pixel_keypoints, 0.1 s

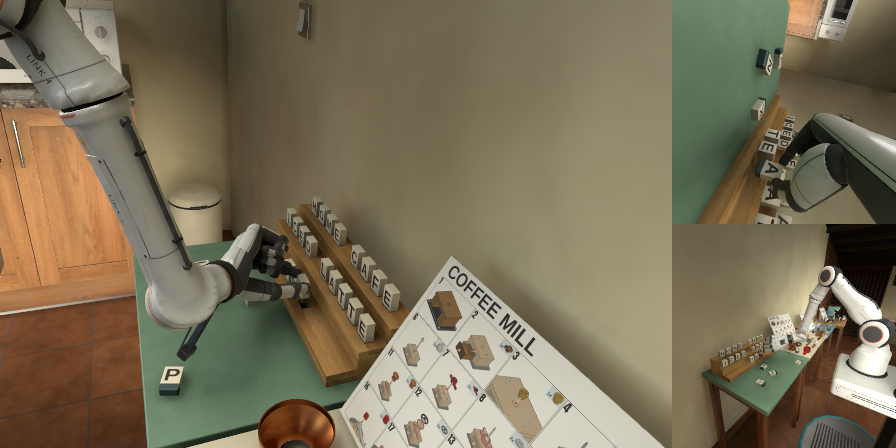R -74 105 946, 78 23 58, -39 -53 75, 12, tips 22 45 176, 22 91 178, 9 64 89, -14 60 80, -31 59 72. Base. Camera 620, 8 -89 -46

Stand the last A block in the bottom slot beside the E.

R406574505463594511459584502t501509498i500492498m500500500r500500500l501500500 B500500500
